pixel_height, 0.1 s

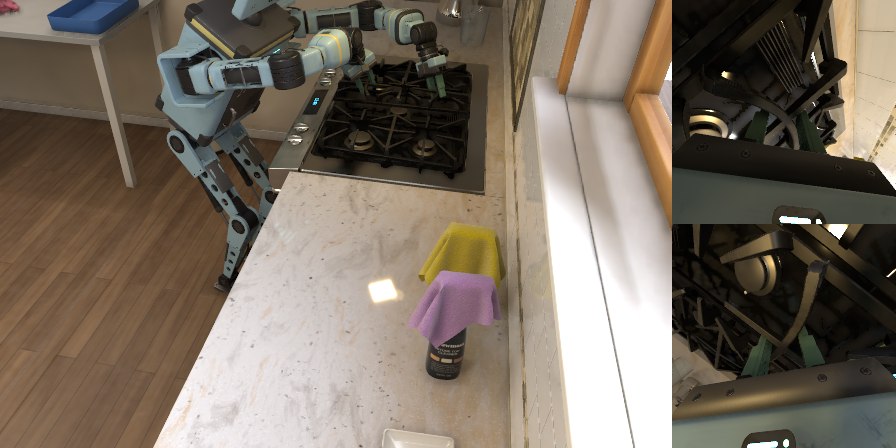R 117 921 1933, 34 91 22, -77 41 -49, 37. L 357 920 1871, 27 85 -45, 44 -53 -72, 36. Base. Camera 997, 0 62 78, 100 -1 0

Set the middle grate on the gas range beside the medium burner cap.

R365091055499499500478 L436099057501501499479 B500500500
